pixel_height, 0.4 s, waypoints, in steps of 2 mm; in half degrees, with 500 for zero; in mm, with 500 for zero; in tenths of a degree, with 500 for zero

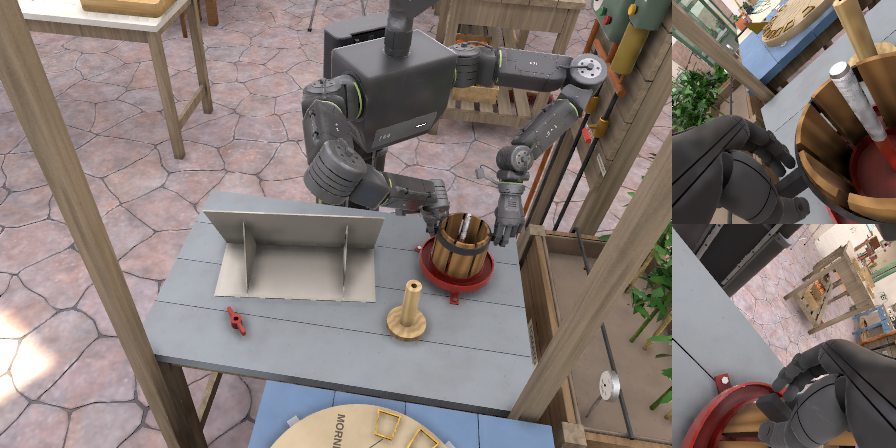R 281 930 966, 21 98 -6, 16 2 99, 28, tips 13 19 105, 20 59 105, 5 59 105, -8 34 55, -18 33 49. L 447 931 937, 0 100 -2, 9 2 100, 28, tips 13 -19 105, 19 -59 106, 6 -59 105, -8 -33 55, -18 -33 50. Base. Camera 1837, 2 69 72, 100 -3 0

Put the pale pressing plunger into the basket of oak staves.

R430226454501499500499t500499500i500500500m500500500r500500501l500500500 L496236453501500499501t500501500i500500500m500500500r500500500l500500500 B500500500
